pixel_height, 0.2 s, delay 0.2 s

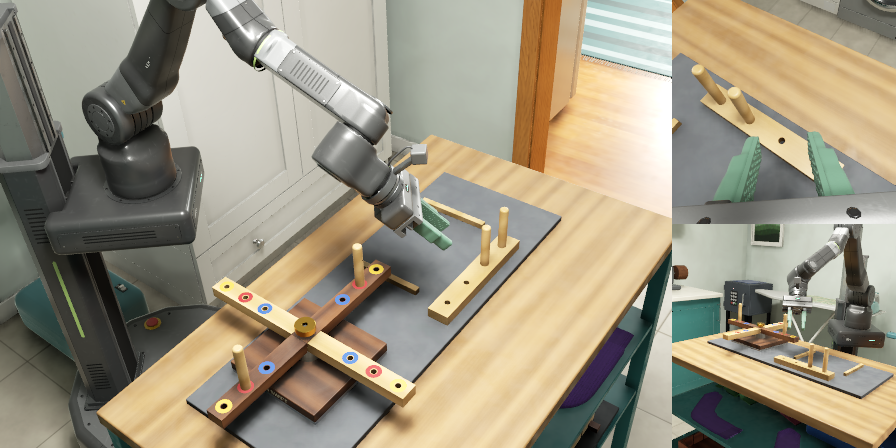R 109 859 1024, 68 73 -1, -1 0 -100, 38. Camera 1013, -5 63 78, 100 8 0

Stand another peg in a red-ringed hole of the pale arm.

R475216145500499500500
